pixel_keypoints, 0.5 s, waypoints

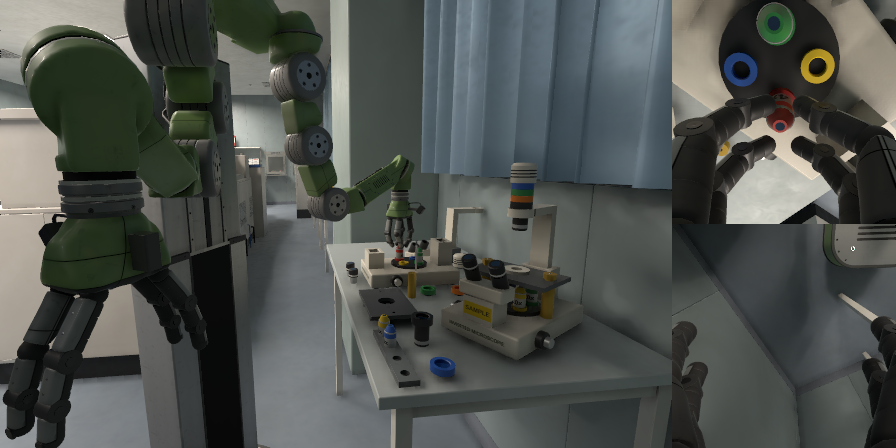R -196 137 329, 1 98 17, 38 -16 91, 126, tips 18 -74 147, 18 74 147, -18 74 147, -18 -74 147. L 217 66 1210, 1 98 17, -68 14 -72, 12, tips 19 14 147, 18 -14 146, -18 -14 146, -18 14 147. Base. Camera 1195, -2 -99 -17

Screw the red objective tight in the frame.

R275532498201797498350665499 L561486507559537511563536502t500490500i500509500m500509500r500491500 B500500500
